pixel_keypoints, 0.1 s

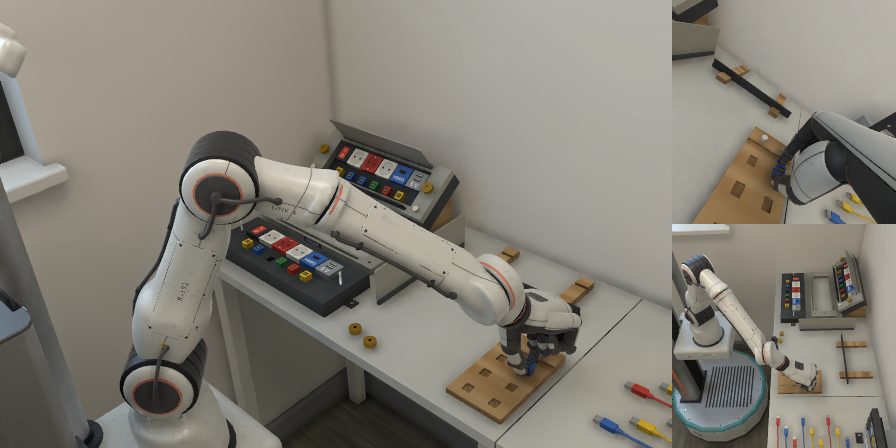R 338 239 1276, 13 82 55, 75 -45 49, 4, tips 22 48 177, 23 83 178, 9 62 98, -14 57 87, -30 57 79. Base. Camera 929, -8 -85 -52

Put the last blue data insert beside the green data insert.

R691618497687701498693692496t502518495i503483494m500500496r500501496l500501497
